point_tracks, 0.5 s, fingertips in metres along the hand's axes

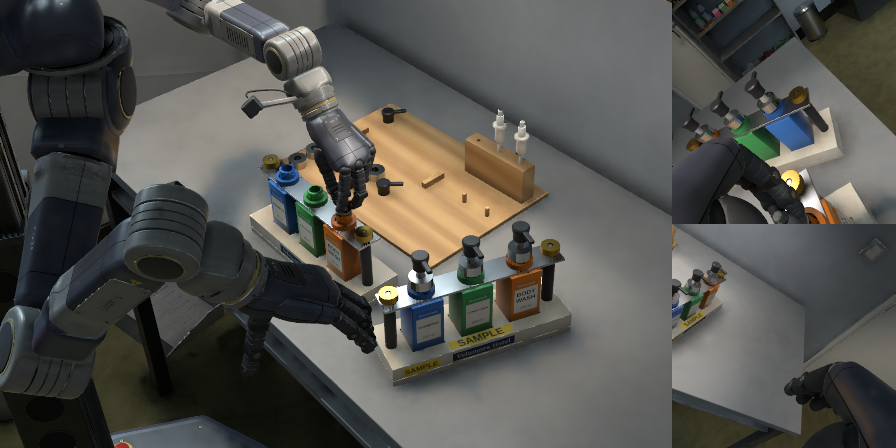R -34 126 1084, 7 77 63, 92 -29 26, 96, tips 15 -12 123, 21 106 124, 4 106 125, -13 107 122, -28 104 102. L 9 -35 1619, 7 80 60, -63 -43 65, 3, tips 15 -36 124, 24 -53 126, 6 -55 125, -10 -43 56, -22 -42 51. Base. Camera 1160, -7 -77 -63
0: (291.2, 258.1, 1.008)
1: (249.4, 363.9, 1.069)
2: (354.0, 327.7, 1.099)
3 thumb: (0.015, -0.012, 0.123)
4 index: (0.021, 0.106, 0.124)
5 middle: (0.004, 0.106, 0.125)
6 ring: (-0.013, 0.107, 0.122)
7 little: (-0.028, 0.104, 0.102)
10: (335.4, 134.0, 1.547)
11: (336.4, 197.1, 1.626)
12: (345.7, 203.3, 1.611)
13 thumb: (0.015, -0.036, 0.124)
14 index: (0.024, -0.053, 0.126)
15 middle: (0.006, -0.055, 0.125)
16 ring: (-0.010, -0.043, 0.056)
17 little: (-0.022, -0.042, 0.051)
base: (0.000, 0.000, 0.000)

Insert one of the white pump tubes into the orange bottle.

0: (291.2, 258.1, 1.008)
1: (249.4, 364.1, 1.069)
2: (354.1, 327.8, 1.099)
10: (335.5, 135.7, 1.550)
11: (337.1, 199.1, 1.628)
12: (345.3, 204.4, 1.615)
13 thumb: (0.015, -0.042, 0.122)
14 index: (0.023, -0.050, 0.124)
15 middle: (0.006, -0.051, 0.123)
17 little: (-0.021, -0.041, 0.052)
